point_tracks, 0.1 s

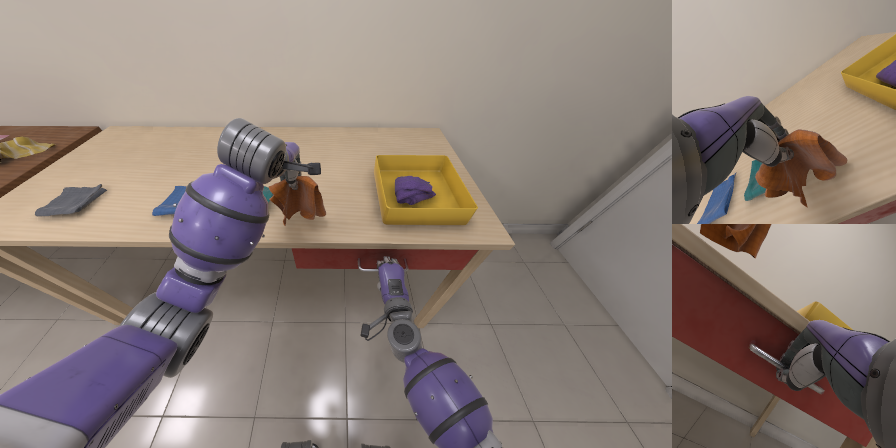R 133 136 667, 1 -5 100, 0 -100 -5, 0, tips 15 42 122, 19 51 123, 4 51 123, -12 54 122. L -98 -100 531, 1 47 88, 0 88 -47, 3, tips 15 -38 124, 21 -55 126, 4 -55 125, -13 -50 122. Base. Head 0 48. Camera 1291, 0 -67 -74
0: (389.2, 280.9, 0.547)
1: (379.6, 271.9, 0.667)
2: (379.7, 265.2, 0.666)
3: (0.015, 0.042, 0.122)
4: (0.019, 0.051, 0.123)
5: (0.004, 0.051, 0.123)
6: (-0.012, 0.054, 0.122)
10: (283.3, 140.5, 0.425)
11: (293.4, 184.6, 0.526)
12: (294.3, 176.9, 0.536)
13: (0.015, -0.038, 0.124)
14: (0.021, -0.055, 0.126)
15: (0.004, -0.055, 0.125)
16: (-0.013, -0.050, 0.122)
base: (0.000, 0.000, 0.000)
head: (0.002, 0.837)

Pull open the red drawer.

0: (389.4, 279.9, 0.545)
1: (379.8, 270.9, 0.665)
2: (379.9, 264.2, 0.664)
3: (0.018, 0.068, 0.110)
4: (0.020, 0.040, 0.118)
5: (0.004, 0.049, 0.121)
6: (-0.012, 0.050, 0.121)
10: (283.1, 140.6, 0.425)
11: (293.4, 184.3, 0.526)
12: (294.2, 177.4, 0.535)
13: (0.015, -0.040, 0.124)
14: (0.021, -0.054, 0.125)
16: (-0.012, -0.050, 0.121)
